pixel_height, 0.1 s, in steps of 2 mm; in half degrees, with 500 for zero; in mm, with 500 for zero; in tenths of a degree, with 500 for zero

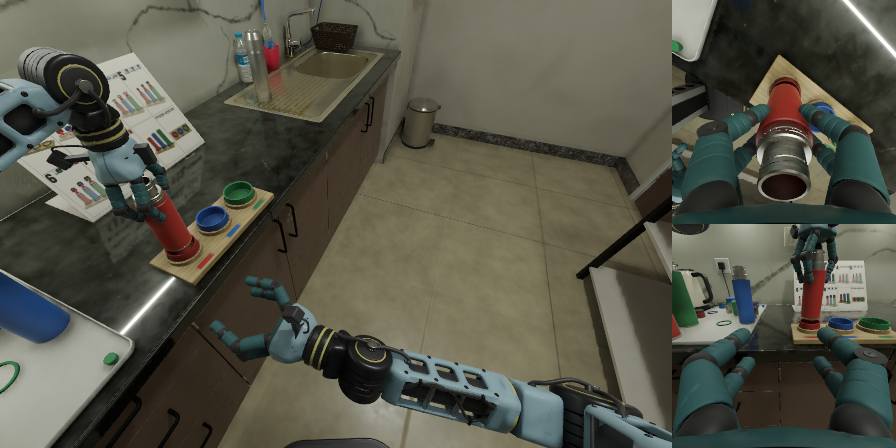R -160 429 203, -91 0 41, 41 0 91, 69, tips 19 -42 131, 19 43 132, -19 42 131, -19 -43 132. L -342 352 368, 0 100 0, -20 0 98, 29, tips 19 23 130, 19 -22 130, -19 -29 131, -19 30 131. Base. Camera 1366, 0 74 68, 100 0 0

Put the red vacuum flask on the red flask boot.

R239308469500500500499t500500500i500500500m500501500r500500500 L152209502500500498485t499483494i500524490m500532488r500471490 B500500500
